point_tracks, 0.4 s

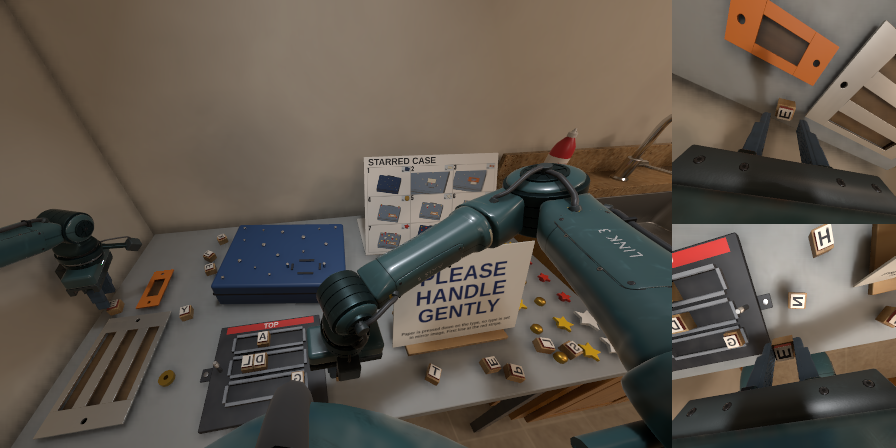R 13 260 426, 0 78 63, 99 -10 12, 27. L -556 175 571, -17 82 55, 42 57 -71, 38. Base. Camera 549, 0 -78 -62
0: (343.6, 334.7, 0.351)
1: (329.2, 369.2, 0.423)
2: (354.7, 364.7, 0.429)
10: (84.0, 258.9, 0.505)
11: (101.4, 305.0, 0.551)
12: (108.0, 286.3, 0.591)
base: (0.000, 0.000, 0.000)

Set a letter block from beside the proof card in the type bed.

0: (310.7, 336.8, 0.349)
1: (310.8, 374.4, 0.417)
2: (318.0, 364.1, 0.430)
10: (84.0, 258.9, 0.505)
11: (101.4, 305.0, 0.551)
12: (107.9, 286.3, 0.591)
